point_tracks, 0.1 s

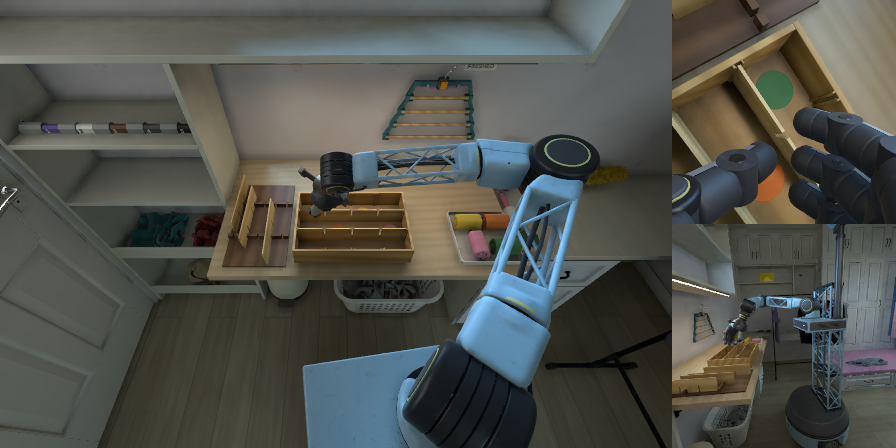R -38 -70 998, -15 18 97, 59 -77 23, 10, tips 0 -17 176, 30 15 178, 0 15 178, -30 15 178. Base. Camera 886, 0 -62 -78
0: (327.8, 191.0, 0.881)
1: (320.4, 204.9, 0.994)
2: (325.9, 198.0, 1.001)
3: (0.000, -0.017, 0.176)
4: (0.030, 0.015, 0.178)
5: (0.000, 0.015, 0.178)
6: (-0.030, 0.015, 0.178)
base: (0.000, 0.000, 0.000)

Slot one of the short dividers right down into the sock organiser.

0: (315.5, 194.9, 0.873)
1: (310.0, 206.4, 0.988)
2: (316.7, 200.3, 0.993)
3: (0.000, -0.018, 0.176)
4: (0.030, 0.016, 0.179)
5: (0.000, 0.015, 0.179)
6: (-0.030, 0.016, 0.178)
